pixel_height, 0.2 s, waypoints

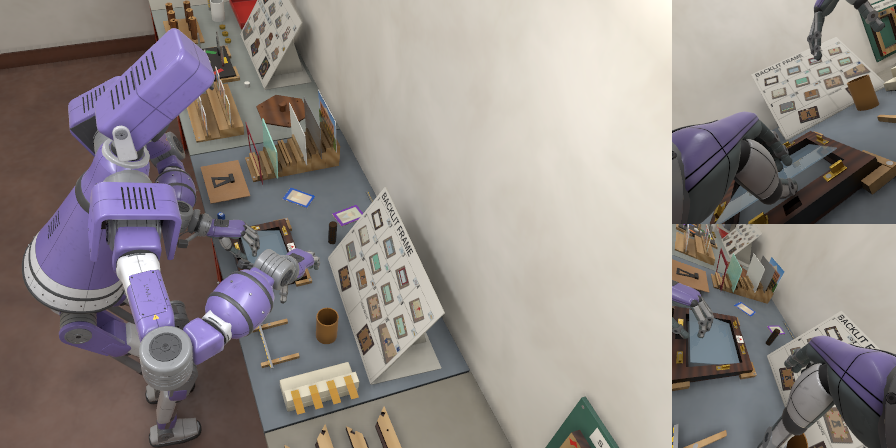R -47 1205 923, 4 100 8, 45 -9 89, 96, tips 15 -12 123, 21 106 124, 4 106 125, -13 107 122. L -190 1340 1118, 49 86 -13, -87 48 -13, 18, tips 15 -30 124, 21 -62 125, 4 -63 125, -13 -64 121. Base. Camera 1388, 3 73 68, 100 -4 0

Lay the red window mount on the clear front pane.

R294279184t500500500i500500500r500500500 L244249065499500504498t500498500i500500500m500500500r500501500 B500500500
